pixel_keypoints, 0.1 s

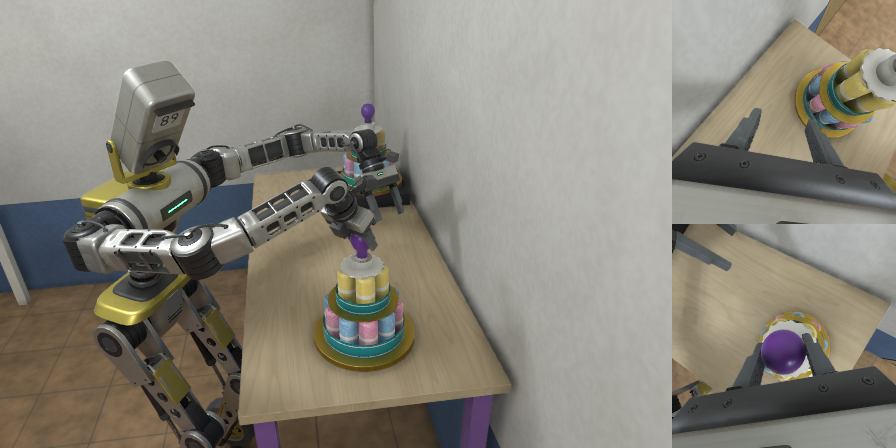R 61 39 1209, 36 56 74, 75 30 -59, 50. L 145 -30 1405, 34 94 -4, -86 29 -43, 62. Base. Camera 1707, -5 -87 -48

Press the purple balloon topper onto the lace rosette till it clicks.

R508483502516520499536534504 L537421500539489500564476500 B500500500
